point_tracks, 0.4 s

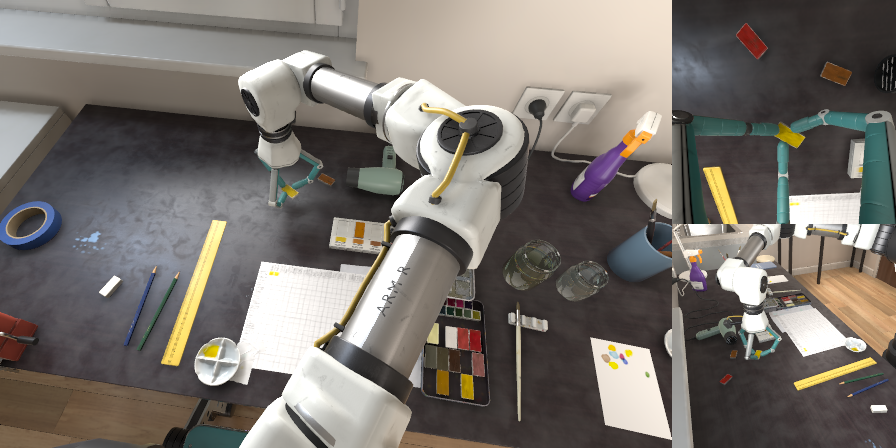R -111 -67 812, -1 50 86, 74 58 -33, 19, tips 0 -14 166, 16 8 167, -16 8 167. Base. Camera 675, 1 -52 -85
0: (281.0, 160.9, 0.708)
1: (281.8, 189.9, 0.819)
2: (293.4, 199.3, 0.805)
3: (0.000, -0.014, 0.166)
4: (0.016, 0.008, 0.167)
5: (-0.016, 0.008, 0.167)
base: (0.000, 0.000, 0.000)

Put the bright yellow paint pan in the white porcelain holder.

0: (299.8, 171.7, 0.691)
1: (303.1, 199.0, 0.802)
2: (308.0, 206.9, 0.792)
3: (0.000, -0.012, 0.165)
4: (0.011, 0.006, 0.164)
5: (-0.011, 0.006, 0.164)
